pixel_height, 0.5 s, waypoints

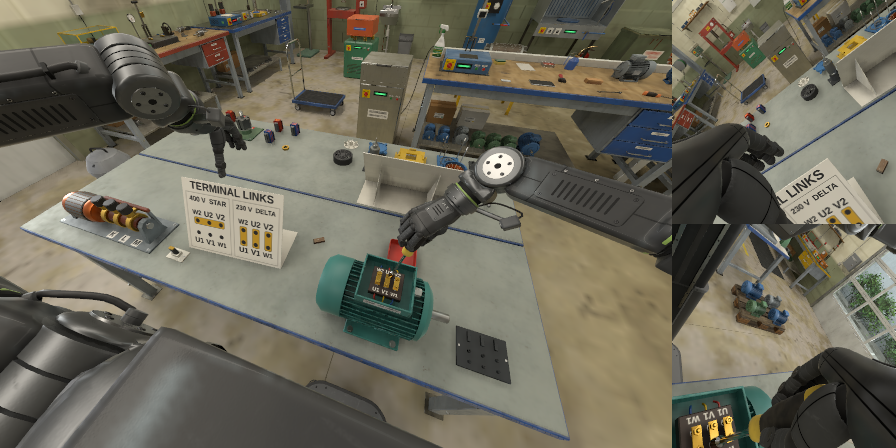R 175 403 281, -9 99 7, -94 -6 -34, 21, tips 13 22 104, 18 53 105, 3 59 104, -10 50 101, -23 53 91. L -220 274 412, 0 100 0, -12 0 -99, 81, tips 13 10 103, 18 -89 104, 3 -90 105, -11 -90 102, -24 -88 86. Base. Camera 802, 0 77 64, 100 0 0

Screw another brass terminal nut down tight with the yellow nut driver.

R412245394495537501485t500528489i500486495m501490497r501497499l500499500 L231157528500500500500 B500500500
